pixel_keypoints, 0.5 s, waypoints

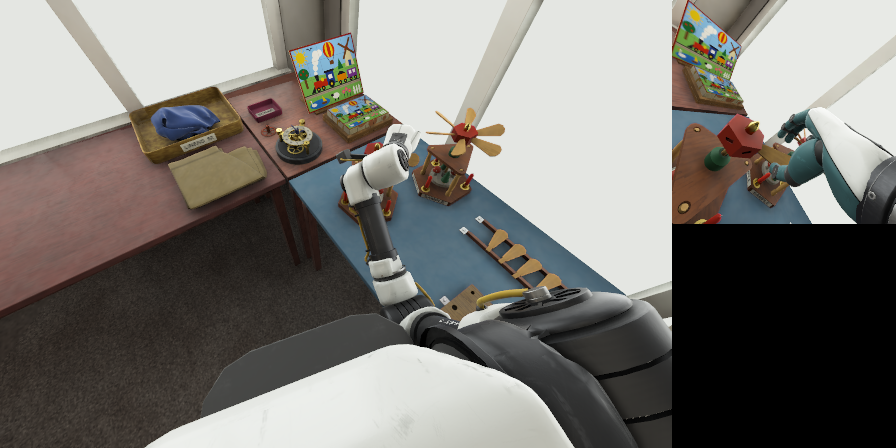R 165 -193 693, 29 11 95, 22 -97 5, 41, tips 15 19 124, 24 74 125, 7 75 125, -10 40 66, -21 40 59. Base. Camera 732, 0 -55 -83

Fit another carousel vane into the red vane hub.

R593377459590434450586399476t500500500i500501500m500500500r500500500l500500500 B500500500
